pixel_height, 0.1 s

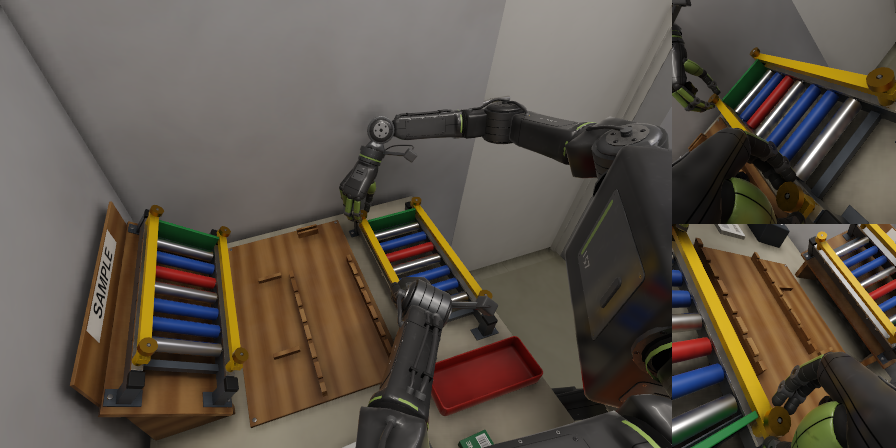R 26 686 744, 0 100 0, -63 0 -78, 28, tips 15 25 124, 23 68 125, 6 68 125, -10 40 66, -21 39 59. L 124 688 422, 0 100 0, -5 0 -100, 28, tips 15 -25 124, 24 -68 125, 7 -69 126, -10 -40 66, -22 -39 60. Base. Camera 782, -5 70 72, 100 6 0

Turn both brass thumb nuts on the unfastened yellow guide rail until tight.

R361212096501504500494t500505500i500495500m500495500r500500500l500500500 L416315094501504500494t500496501i500505500m500506500r500500499l500500500 B500500500
